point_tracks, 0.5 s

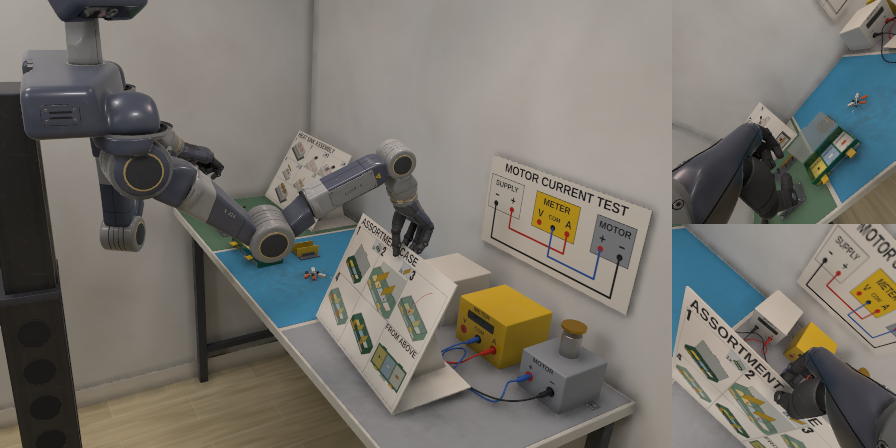R 143 62 1363, -29 93 25, 78 8 62, 0, tips 16 41 124, 21 54 125, 5 52 125, -13 49 121, -27 49 109. L -378 -124 1777, 10 77 63, -90 34 -27, 12, tips 17 -28 106, 17 -66 108, 6 -43 74, -10 -41 66, -22 -39 59. Base. Camera 811, 4 -93 -36
0: (415.3, 200.6, 1.334)
1: (395.1, 250.1, 1.357)
2: (401.5, 250.5, 1.370)
3: (0.016, 0.041, 0.124)
4: (0.021, 0.054, 0.125)
5: (0.005, 0.052, 0.125)
6: (-0.013, 0.049, 0.121)
7: (-0.027, 0.049, 0.109)
10: (196.5, 146.2, 1.701)
11: (201.2, 182.5, 1.772)
12: (211.7, 179.0, 1.781)
13: (0.017, -0.028, 0.106)
14: (0.017, -0.066, 0.108)
15: (0.006, -0.043, 0.074)
16: (-0.010, -0.041, 0.066)
17: (-0.022, -0.039, 0.059)
base: (0.000, 0.000, 0.000)

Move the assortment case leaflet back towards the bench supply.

0: (415.7, 200.6, 1.334)
1: (395.6, 250.0, 1.358)
2: (402.1, 250.5, 1.370)
3: (0.016, 0.074, 0.105)
4: (0.018, 0.030, 0.112)
5: (0.005, 0.045, 0.121)
6: (-0.011, 0.043, 0.119)
10: (196.6, 146.2, 1.701)
11: (201.3, 182.5, 1.773)
12: (211.9, 178.9, 1.781)
13: (0.017, -0.027, 0.107)
14: (0.018, -0.067, 0.108)
15: (0.006, -0.043, 0.075)
16: (-0.010, -0.040, 0.066)
17: (-0.021, -0.040, 0.059)
